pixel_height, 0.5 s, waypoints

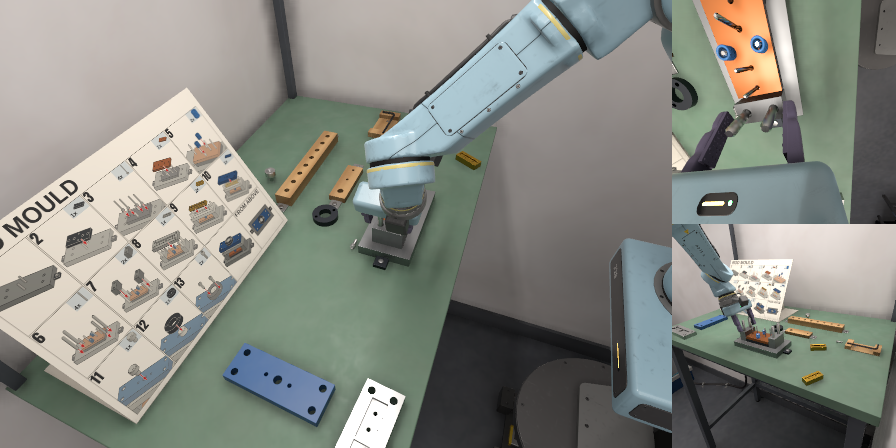R 87 500 478, 13 94 31, 92 0 -40, 61. Camera 570, -5 71 70, 100 6 0

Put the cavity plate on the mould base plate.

R401263091495502503504
